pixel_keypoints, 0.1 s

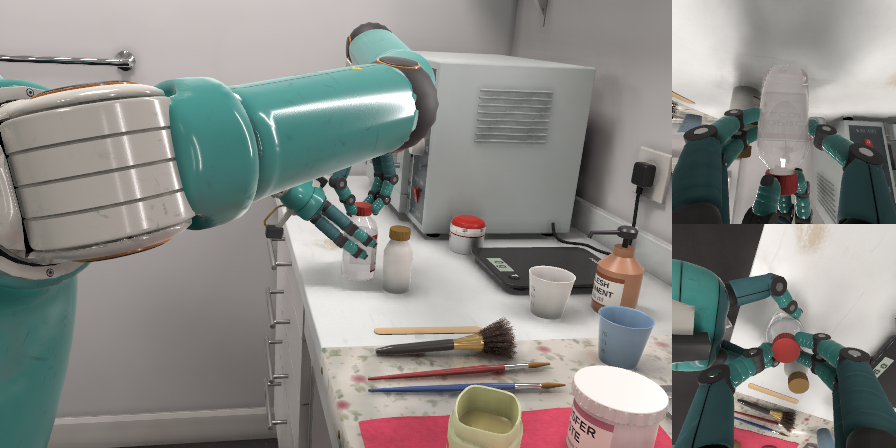R 39 -30 986, -5 95 30, 80 -14 58, 20, tips 0 -19 145, 12 19 146, -12 18 145. L 36 24 1005, 74 58 34, -19 -30 93, 45, tips 0 31 145, 12 -32 146, -12 -30 146. Camera 384, 5 -95 -30

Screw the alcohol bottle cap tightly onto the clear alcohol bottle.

R529356503516470511531471493t500530485i500474489m500475489 L464454500518513493526529507t500467487i500529491m500527491
